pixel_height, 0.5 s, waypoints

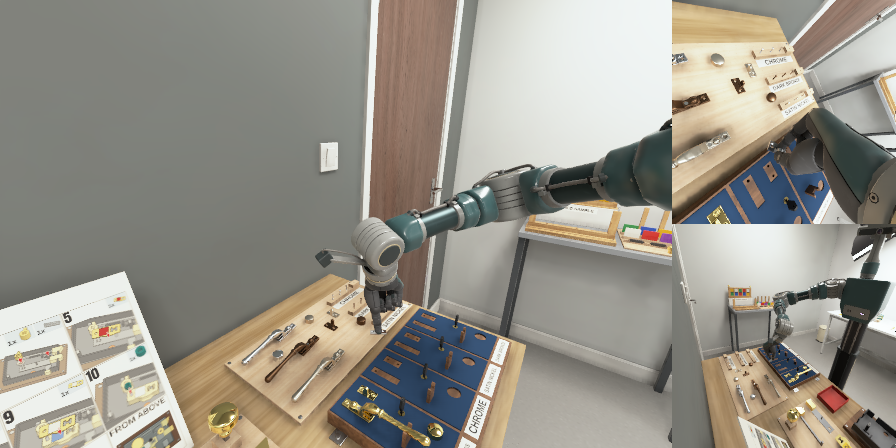R 96 402 553, 9 97 -21, 19 19 96, 0, tips 15 40 124, 16 55 126, 6 44 65, -10 43 57, -22 42 52. Base. Camera 484, 0 30 95, 100 -1 0

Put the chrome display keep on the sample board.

R387332082490542498501t501507498i501494497m500500500r500499500l501500500
